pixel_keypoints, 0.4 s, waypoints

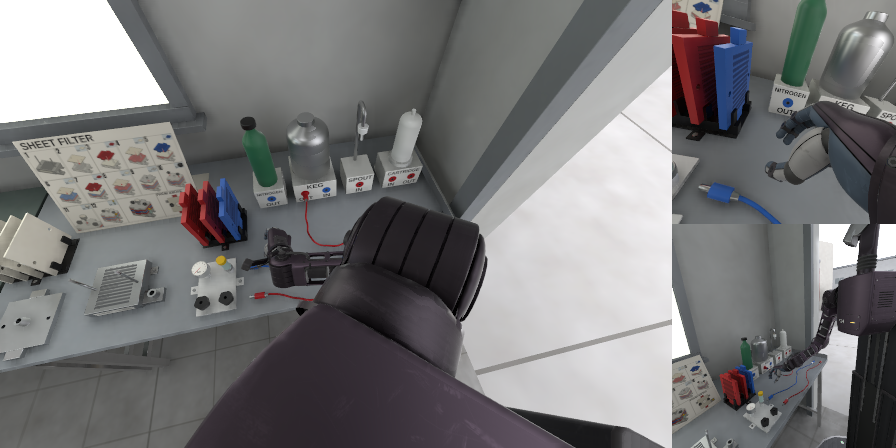R -201 62 731, -47 30 83, 6 -93 37, 32, tips 13 17 104, 20 61 105, 6 61 105, -8 34 55, -18 32 50. Base. Head -61 59. Camera 1560, 0 -52 -85

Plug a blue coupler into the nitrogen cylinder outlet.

R427529502421566494421536504t500500500i500501500m499501500r500500500l500500499 B500500500 E500500
